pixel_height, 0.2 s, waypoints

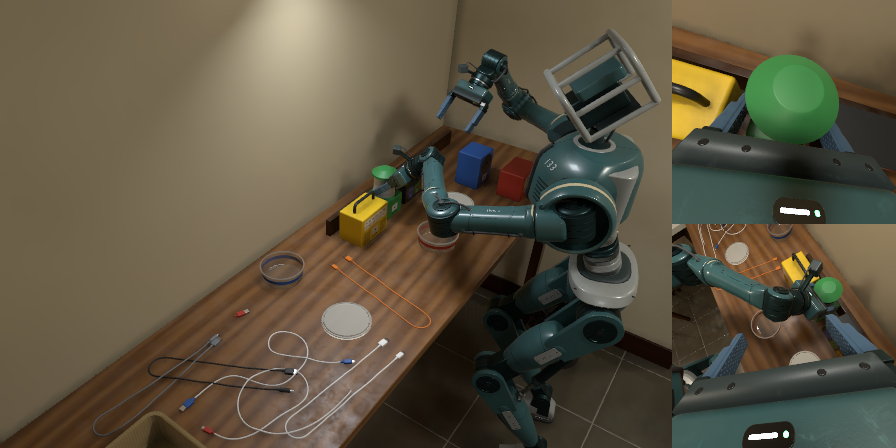R 356 747 1581, -55 74 -39, -58 0 81, 110. L 160 981 1599, -63 67 39, 54 1 84, 86. Base. Camera 1087, 0 58 81, 100 0 0

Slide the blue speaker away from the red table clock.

R455122330499500501500 L386182114500500500500 B500500500
